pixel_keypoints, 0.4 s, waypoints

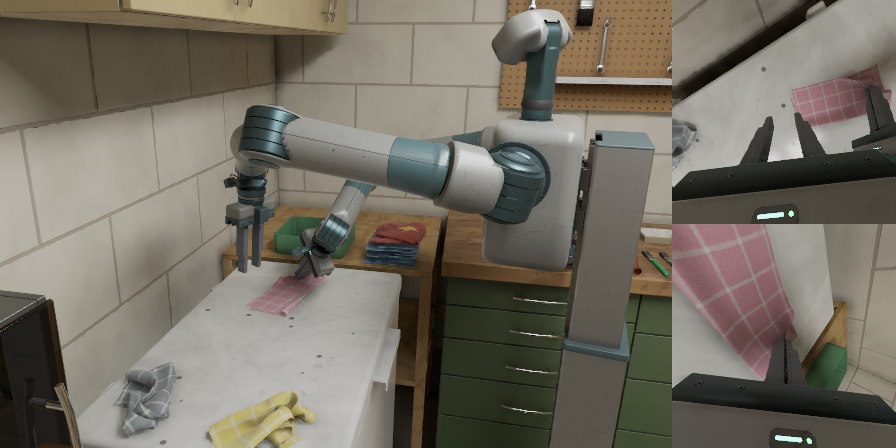R -104 147 1622, -37 49 79, -35 -86 37, 2. L -218 102 1401, -7 94 33, 56 -23 80, 39. Base. Camera 665, 1 -95 -30

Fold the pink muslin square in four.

R475541510463575508461570506 L414492500421554500405564500 B500500500
